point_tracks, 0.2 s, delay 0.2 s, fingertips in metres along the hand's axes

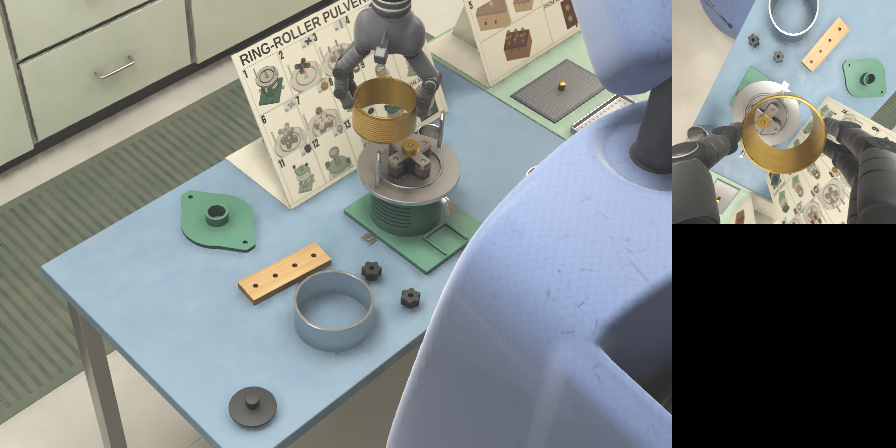R 80 -203 1721, -2 70 72, -96 -21 18, 98, tips 0 -62 177, 15 58 178, -15 58 178. Base. Camera 1360, 1 -70 -71
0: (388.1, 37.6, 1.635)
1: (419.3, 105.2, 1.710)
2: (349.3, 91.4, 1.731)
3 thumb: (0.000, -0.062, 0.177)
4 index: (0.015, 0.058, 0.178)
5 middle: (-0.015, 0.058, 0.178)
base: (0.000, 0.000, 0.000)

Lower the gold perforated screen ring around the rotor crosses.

0: (415.9, 50.0, 1.665)
1: (441.5, 115.0, 1.741)
2: (381.2, 103.2, 1.761)
3 thumb: (0.000, -0.039, 0.176)
4 index: (0.015, 0.042, 0.177)
5 middle: (-0.015, 0.040, 0.177)
